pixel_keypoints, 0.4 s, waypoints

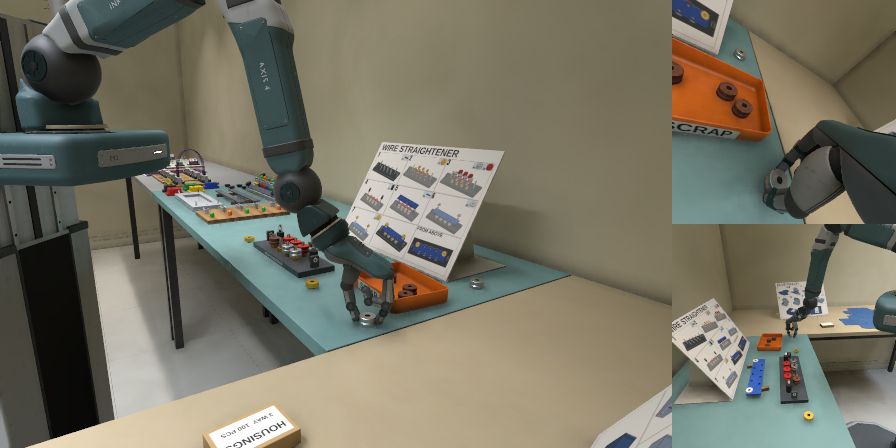R 54 150 705, 0 97 24, 97 6 -24, 12, tips 15 27 124, 16 64 126, 7 44 72. Base. Camera 331, 0 -97 -24

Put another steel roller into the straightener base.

R531483491524588489536590494t501506499i501494499m500500495 B500500500
